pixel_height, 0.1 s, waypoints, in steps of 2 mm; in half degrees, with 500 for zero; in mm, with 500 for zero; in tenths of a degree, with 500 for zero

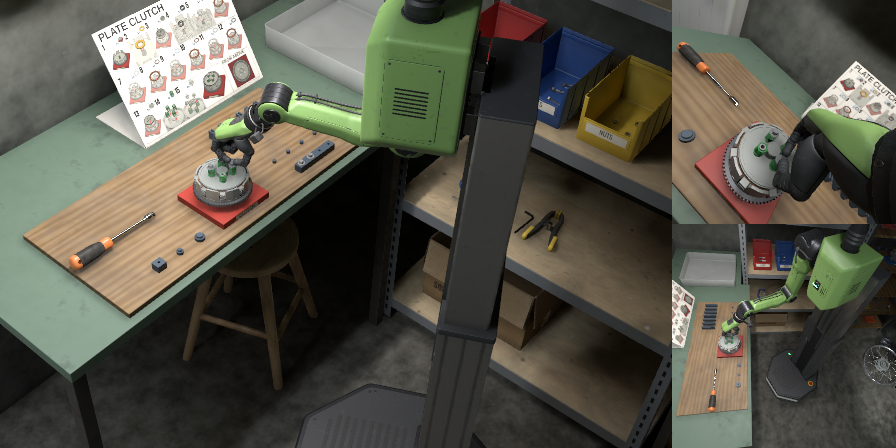R -184 1352 1614, 0 100 0, -90 0 43, 1, tips 18 34 106, 18 56 108, 7 45 69, -10 42 62. Base. Camera 2317, 3 69 73, 100 -4 0

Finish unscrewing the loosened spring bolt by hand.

R231163483500501501499t499507497i501492496m500500499r500500499 B500500500
